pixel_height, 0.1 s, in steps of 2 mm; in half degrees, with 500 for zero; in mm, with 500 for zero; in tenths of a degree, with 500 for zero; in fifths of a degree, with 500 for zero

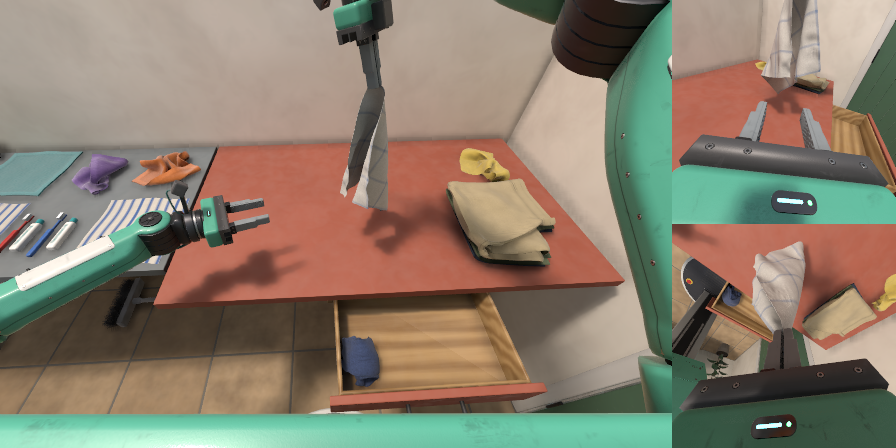R 72 200 543, 25 95 -17, 55 0 83, 2. L -171 441 433, 92 8 39, 39 0 -92, 46. Base. Head 0 48. Camera 1444, 0 75 67, 100 0 0

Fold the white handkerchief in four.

R375081621500514501502 L260210501 B500500500 E500500
